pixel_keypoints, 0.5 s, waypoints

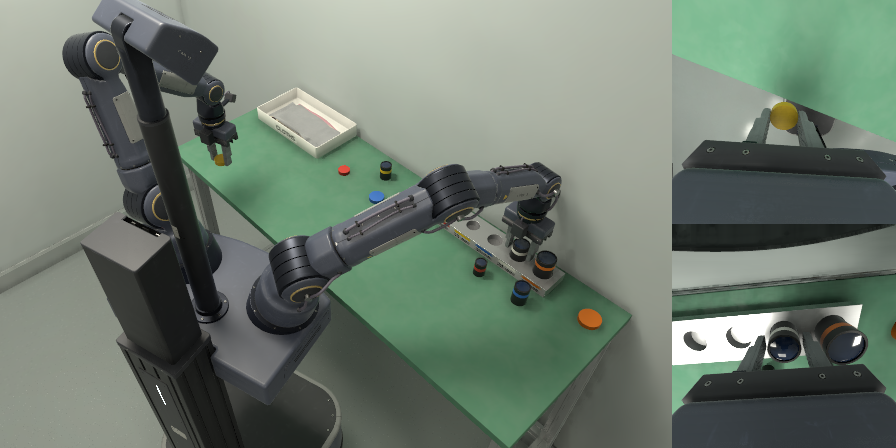R 458 62 1455, 2 70 72, 66 53 -53, 52. L -317 -182 1610, 2 69 72, 86 36 -37, 38. Base. Camera 2002, -2 -70 -72

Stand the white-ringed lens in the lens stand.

R695470480674512480696532482 L378347500392404501378396499 B500500500
